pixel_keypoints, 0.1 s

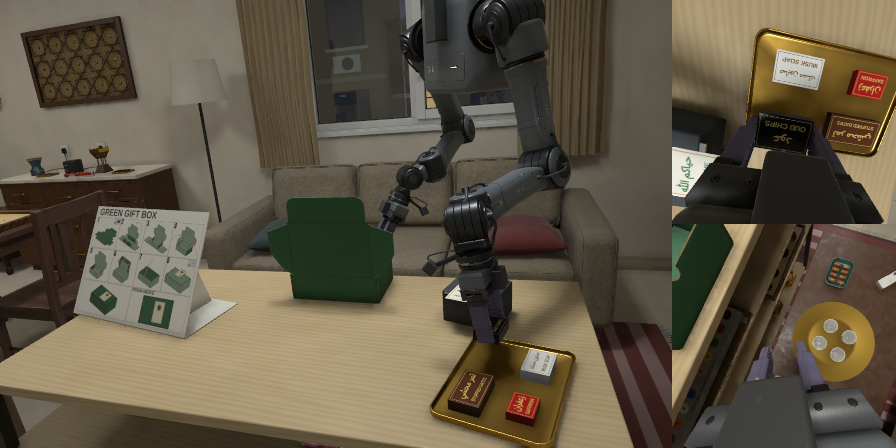R 142 46 1515, -40 91 14, -25 -25 94, 36. L 291 192 911, 27 95 16, -53 28 -80, 69. Base. Camera 545, -10 -95 -29

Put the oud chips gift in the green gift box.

R560468500 L629531532633631536650606524 B500500500
